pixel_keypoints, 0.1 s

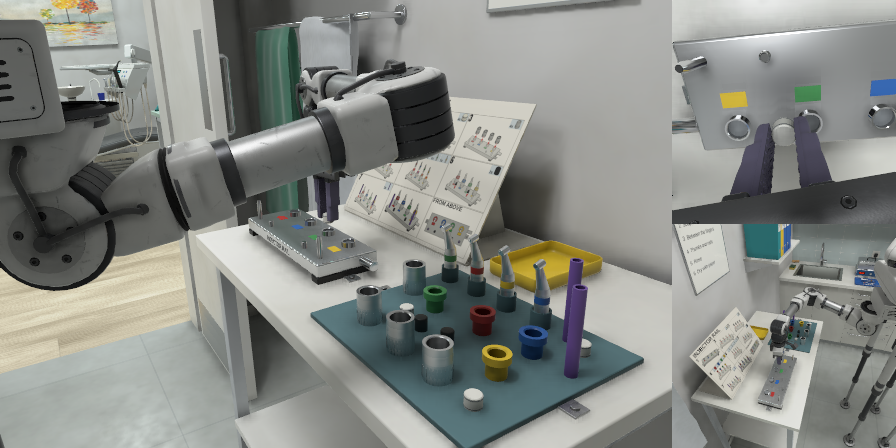R -15 -21 973, 4 95 31, -61 -22 76, 19. Base. Camera 370, -5 -95 -32

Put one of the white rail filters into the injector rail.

R476375548484471550475466544 B500500500
